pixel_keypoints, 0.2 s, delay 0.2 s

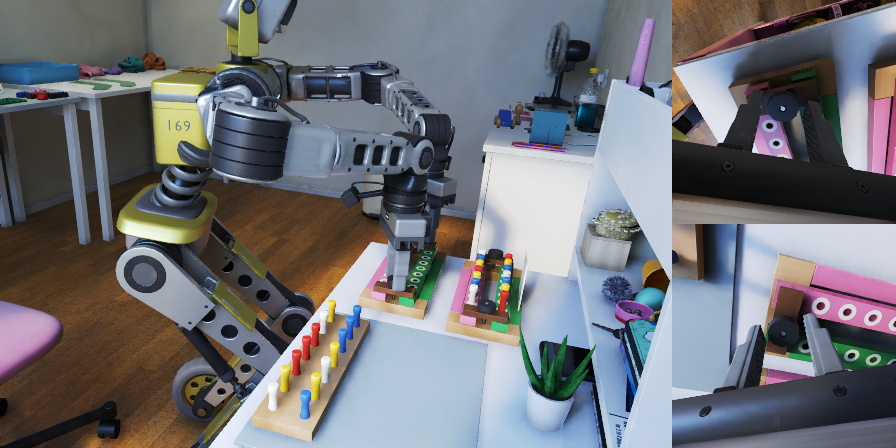R 99 88 892, -6 94 35, -13 -35 93, 38. L 172 17 1090, -5 94 35, 68 29 -67, 38. Base. Camera 448, 5 -94 -35

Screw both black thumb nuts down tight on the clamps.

R565475500574584514543570486 L590426500598512520569511481 B500500500
